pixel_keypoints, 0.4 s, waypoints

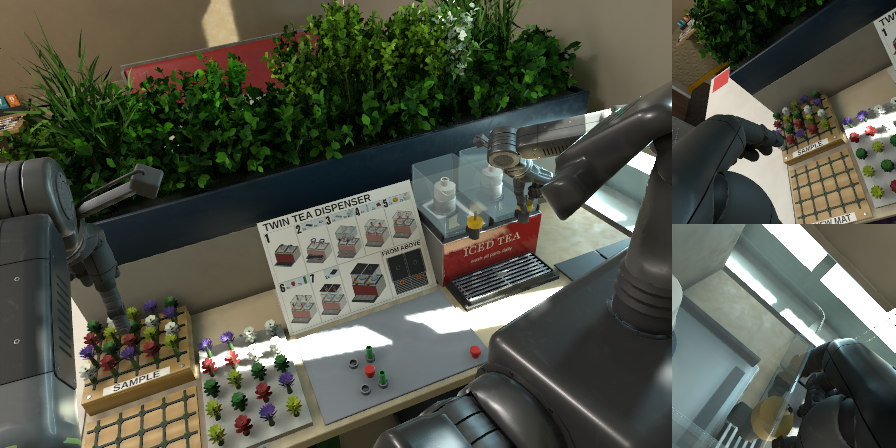R 481 -52 1124, 14 81 57, 90 -34 27, 12, tips 4 28 124, 25 65 125, 7 45 69, -10 41 62, -22 41 56. L -278 91 563, 13 82 57, 51 44 -74, 96, tips 15 12 123, 21 -106 124, 4 -106 125, -13 -107 122, -28 -104 102. Base. Camera 1670, -13 -82 -56

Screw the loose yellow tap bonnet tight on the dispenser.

R693404500685469501691466499t515506497i491494497m500500499r500500499l500500500 L235490500 B500500500
